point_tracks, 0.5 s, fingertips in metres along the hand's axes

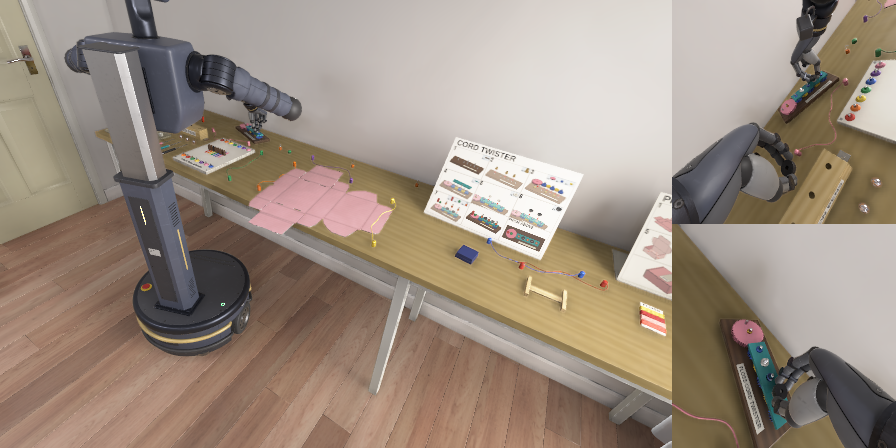R -413 -496 1754, -8 80 59, 25 -56 79, 15, tips 15 32 123, 24 63 125, 5 62 125, -10 40 63, -21 39 57. L -705 -574 1696, -7 80 59, -84 27 -47, 19, tips 15 -30 125, 24 -63 125, 6 -64 126, -9 -41 62, -21 -39 57. Base. Camera 723, 8 -81 -59
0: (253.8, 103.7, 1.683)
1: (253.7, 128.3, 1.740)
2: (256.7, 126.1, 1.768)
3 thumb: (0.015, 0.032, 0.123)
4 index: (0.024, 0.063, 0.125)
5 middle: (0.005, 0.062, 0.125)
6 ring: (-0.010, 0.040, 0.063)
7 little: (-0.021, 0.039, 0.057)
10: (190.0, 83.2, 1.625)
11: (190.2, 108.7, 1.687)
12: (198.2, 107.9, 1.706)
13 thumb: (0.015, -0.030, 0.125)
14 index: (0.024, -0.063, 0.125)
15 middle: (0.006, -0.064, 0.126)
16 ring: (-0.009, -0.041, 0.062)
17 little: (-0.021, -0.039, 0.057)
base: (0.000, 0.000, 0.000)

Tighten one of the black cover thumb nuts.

0: (253.7, 105.0, 1.687)
1: (253.6, 128.9, 1.751)
2: (256.6, 127.9, 1.764)
3 thumb: (0.019, 0.059, 0.112)
4 index: (0.022, 0.049, 0.121)
5 middle: (0.005, 0.049, 0.119)
6 ring: (-0.009, 0.040, 0.058)
7 little: (-0.021, 0.040, 0.053)
10: (190.0, 83.2, 1.625)
11: (191.7, 108.6, 1.691)
12: (196.7, 108.0, 1.702)
13 thumb: (0.015, -0.033, 0.124)
14 index: (0.023, -0.062, 0.124)
15 middle: (0.006, -0.062, 0.125)
16 ring: (-0.010, -0.041, 0.062)
17 little: (-0.021, -0.039, 0.056)
